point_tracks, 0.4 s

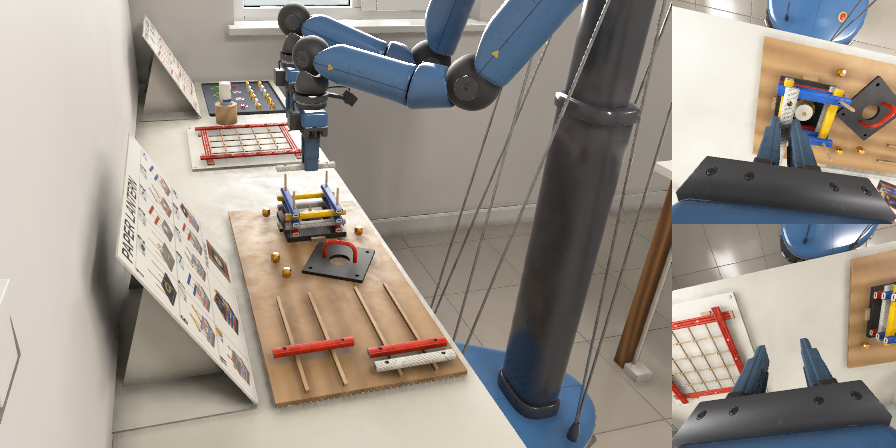R -101 -261 1437, -4 89 46, 26 45 -85, 45. L -55 -129 1256, -3 89 46, 26 46 -85, 15. Base. Camera 611, 3 -88 -47
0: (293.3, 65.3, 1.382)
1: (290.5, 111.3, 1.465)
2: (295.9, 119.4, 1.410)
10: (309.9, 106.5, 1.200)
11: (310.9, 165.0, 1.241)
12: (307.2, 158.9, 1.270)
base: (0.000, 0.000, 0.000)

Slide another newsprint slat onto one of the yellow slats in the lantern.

0: (293.3, 65.2, 1.382)
1: (290.6, 111.3, 1.465)
2: (295.9, 119.3, 1.409)
10: (310.4, 109.6, 1.203)
11: (311.1, 167.3, 1.246)
12: (308.0, 162.2, 1.271)
